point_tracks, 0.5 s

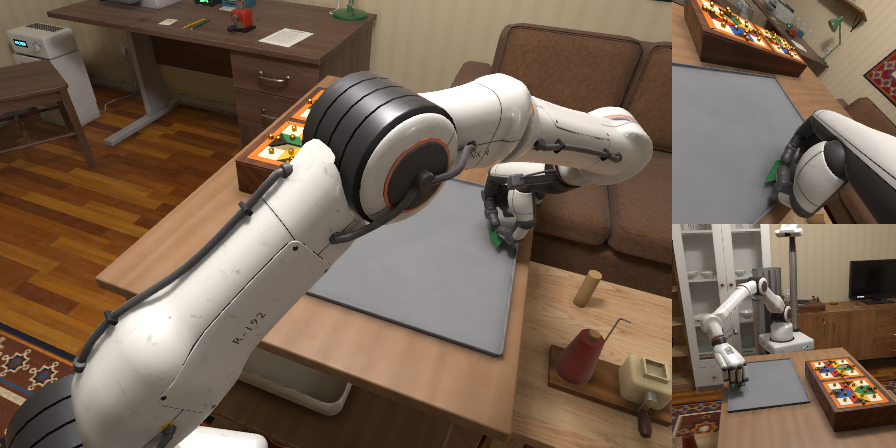R 312 14 869, -2 78 63, -21 -62 76, 0, tips 24 52 155, 26 79 157, 9 62 101, -14 57 90, -30 56 81. Base. Camera 578, 3 -77 -63
0: (514.4, 177.9, 0.794)
1: (499.9, 233.7, 0.862)
2: (495.0, 227.1, 0.877)
3: (0.024, 0.052, 0.155)
4: (0.026, 0.079, 0.157)
5: (0.009, 0.062, 0.101)
6: (-0.014, 0.057, 0.090)
7: (-0.030, 0.056, 0.081)
base: (0.000, 0.000, 0.000)

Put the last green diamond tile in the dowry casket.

0: (472.9, 140.0, 0.790)
1: (461.1, 199.1, 0.858)
2: (458.1, 193.0, 0.873)
3: (0.024, 0.054, 0.154)
4: (0.026, 0.077, 0.156)
6: (-0.014, 0.058, 0.089)
